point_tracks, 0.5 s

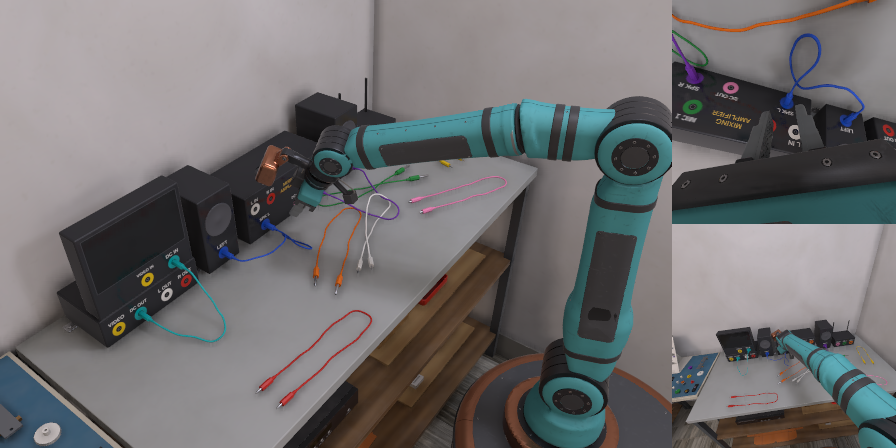R -90 -44 1447, -41 47 79, -21 79 -58, 29. Camera 955, -2 -80 -60
0: (316.0, 177.0, 1.353)
1: (298.9, 196.0, 1.461)
2: (293.6, 212.4, 1.433)

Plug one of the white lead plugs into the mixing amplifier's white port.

0: (331.0, 159.2, 1.343)
1: (315.1, 195.0, 1.435)
2: (324.5, 208.7, 1.404)
